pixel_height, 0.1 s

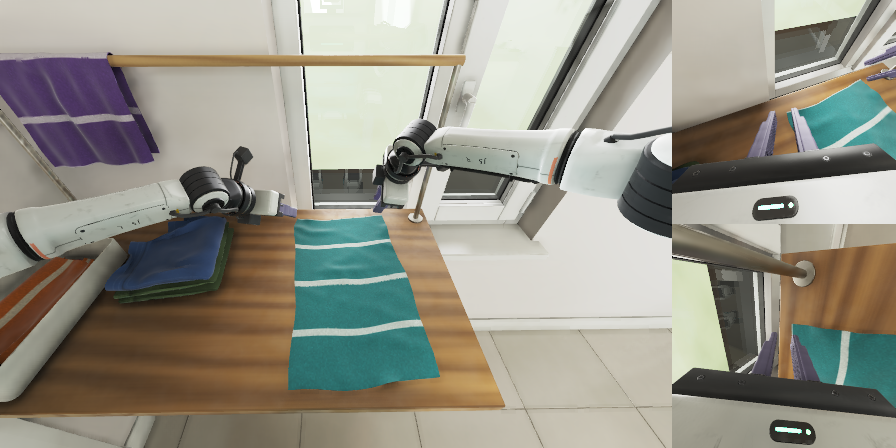R 114 414 543, -9 87 49, -10 48 -87, 26. L -130 418 511, 33 70 63, 94 -18 -30, 28. Base. Head 0 42. Camera 467, 0 67 74, 100 0 0

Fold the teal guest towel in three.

R378200058501500500501 L284210051499501502500 B500500500 E499500
